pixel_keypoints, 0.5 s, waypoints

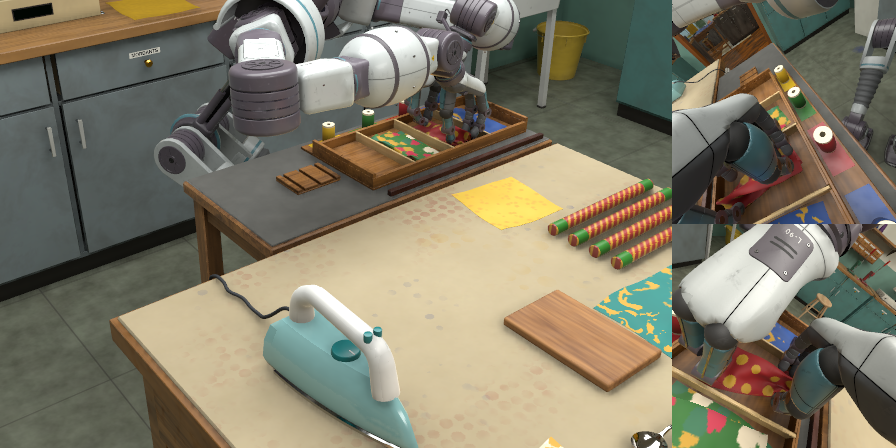R 278 -208 1864, 0 85 52, 76 -34 55, 38, tips 21 29 153, 30 87 155, 6 87 155. L 205 -255 1933, 2 81 58, 80 -37 48, 4, tips 22 -46 153, 30 -70 155, 6 -70 154. Base. Camera 808, 0 -86 -51

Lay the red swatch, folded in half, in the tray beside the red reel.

R627283501613365499632353502t500501500i500500500m500500500 L592260501591330500586333501t500500500i500500500m500500500 B500500500
